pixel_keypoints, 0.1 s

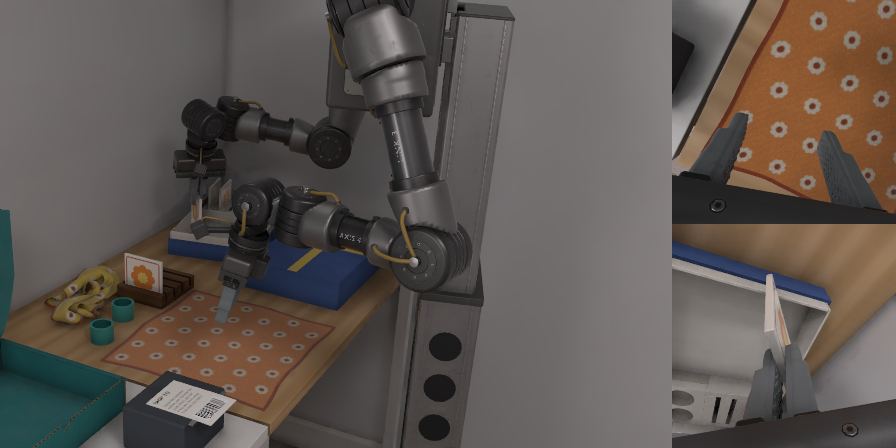R -322 -59 1907, -17 80 58, -93 6 -36, 5. L -190 144 1435, -31 87 37, 12 -35 93, 60. Base. Camera 1560, 7 -93 -36

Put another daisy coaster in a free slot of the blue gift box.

R372385528374448526366448530 L409533500 B500500500
